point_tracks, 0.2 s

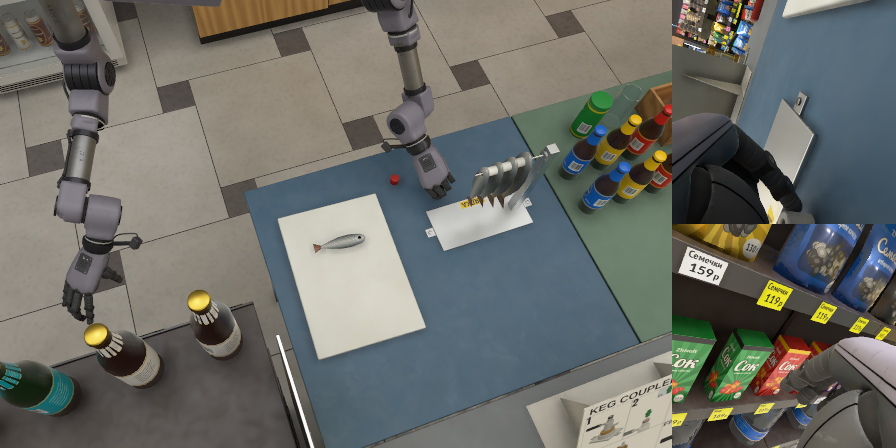R -546 174 1329, -5 61 79, -43 71 -57, 96, tips 15 -12 123, 26 105 124, 5 106 125, -16 106 122, -40 102 103. L 276 -90 1510, 52 39 76, -16 -83 54, 7, tips 15 -30 124, 22 -60 126, 5 -44 74, -11 -40 66, -27 -38 59. Base. Camera 1340, 3 -42 -91
0: (86.2, 269.4, 1.234)
1: (117.5, 278.3, 1.362)
2: (84.8, 317.0, 1.297)
3: (0.015, -0.012, 0.123)
4: (0.026, 0.105, 0.124)
5: (0.005, 0.106, 0.125)
6: (-0.016, 0.106, 0.122)
7: (-0.040, 0.102, 0.103)
10: (420.7, 168.3, 1.419)
11: (437.6, 185.3, 1.517)
12: (440.2, 193.4, 1.503)
13: (0.015, -0.030, 0.124)
14: (0.022, -0.060, 0.126)
15: (0.005, -0.044, 0.074)
16: (-0.011, -0.040, 0.066)
17: (-0.027, -0.038, 0.059)
base: (0.000, 0.000, 0.000)

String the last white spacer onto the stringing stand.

10: (418.2, 166.8, 1.412)
11: (438.9, 184.7, 1.503)
12: (440.8, 190.6, 1.492)
13: (0.016, -0.041, 0.121)
14: (0.021, -0.050, 0.122)
15: (0.005, -0.044, 0.071)
16: (-0.011, -0.040, 0.063)
17: (-0.027, -0.038, 0.056)
